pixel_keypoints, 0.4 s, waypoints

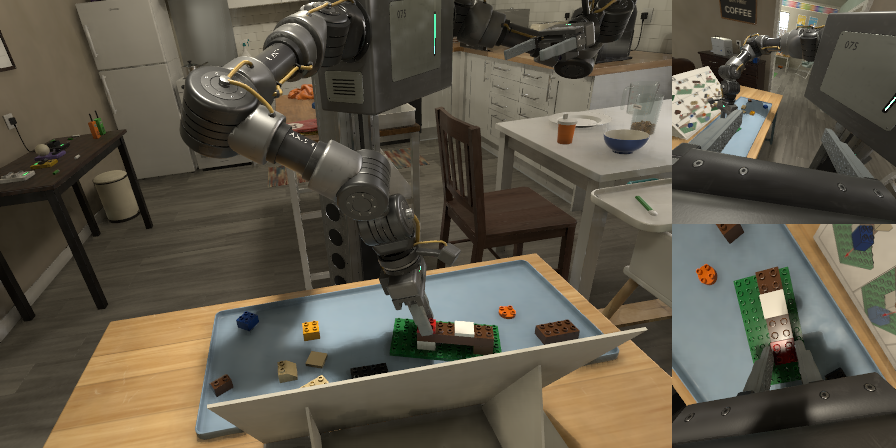R 158 170 740, 39 85 36, -23 46 -86, 31. L 412 -367 906, -91 40 -9, -24 -37 90, 110. Camera 568, -10 -88 -46

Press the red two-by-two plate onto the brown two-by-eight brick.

R567561499589627506587661494 L736216500
